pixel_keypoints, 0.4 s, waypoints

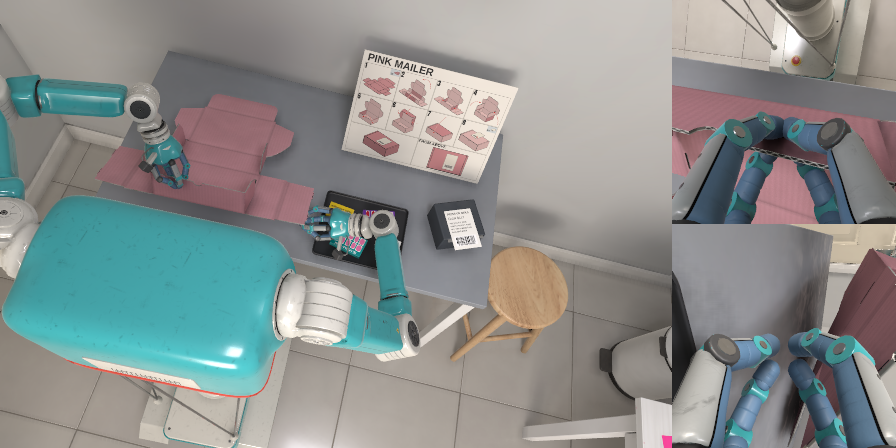R -81 -4 1330, -95 -5 30, -5 -95 -30, 14, tips 0 -13 123, 13 0 123, 0 14 123, -14 0 123. L -385 -99 1206, 15 76 63, -78 49 -40, 2, tips 0 6 122, 6 0 123, 0 -9 122, -10 0 121. Base. Camera 1256, 10 -42 -90

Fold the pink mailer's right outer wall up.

R501497500458504501458482500i500500499m500501500r500500500 L324391515340452522345447519t500486491i479500485m500520487r517500489 B500500500
